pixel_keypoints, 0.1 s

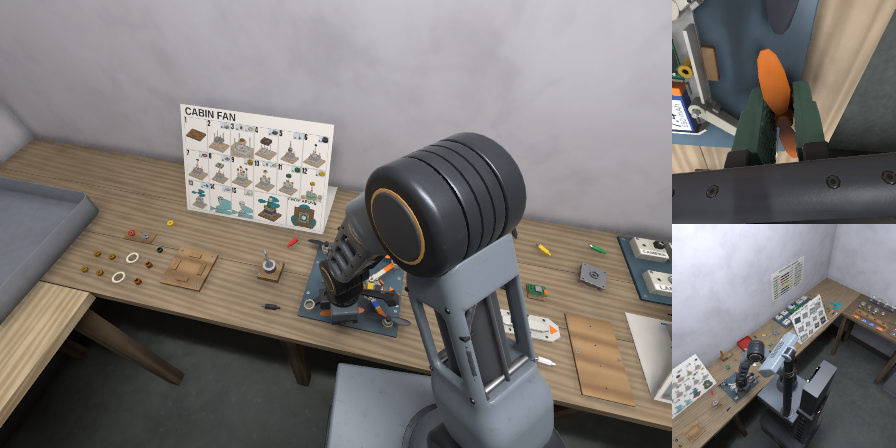R 14 199 732, 0 62 79, 8 79 -61, 17. Base. Head 8 52. Camera 748, 0 -62 -79

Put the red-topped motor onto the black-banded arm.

R505587478503615478505634483 B500500500
